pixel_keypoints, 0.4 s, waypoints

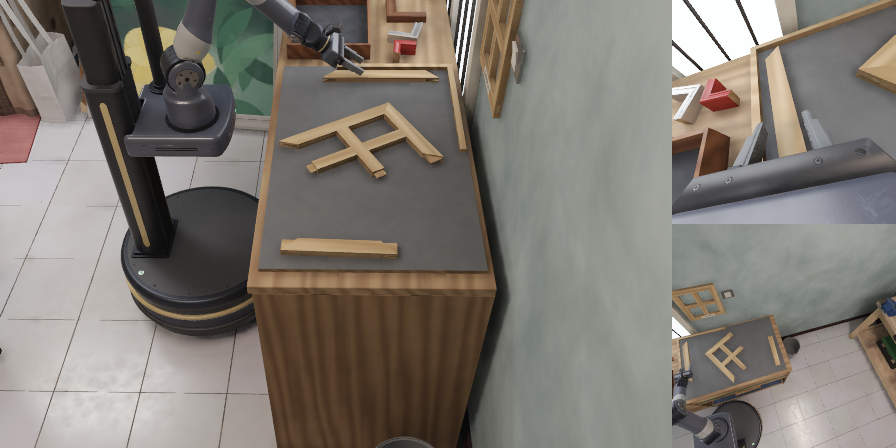R 71 -488 2099, 81 41 42, -2 73 -68, 52. Base. Camera 1253, -1 -69 -73

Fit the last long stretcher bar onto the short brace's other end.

R499245510530264510531284510 B500500500
